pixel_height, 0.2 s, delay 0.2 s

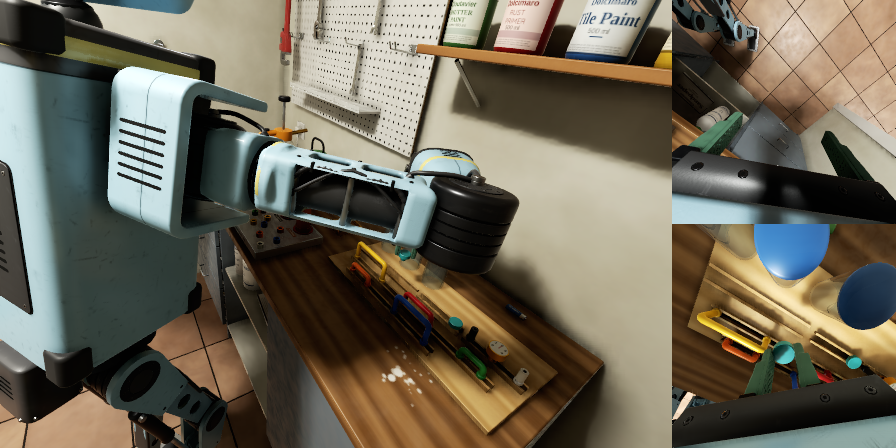R 220 415 622, 1 100 1, 97 -1 -23, 28. L -689 338 914, 1 100 0, -91 1 42, 110. Base. Camera 538, 6 50 86, 99 -12 0

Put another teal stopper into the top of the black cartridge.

R369220154500500500487 L090142199 B500500500
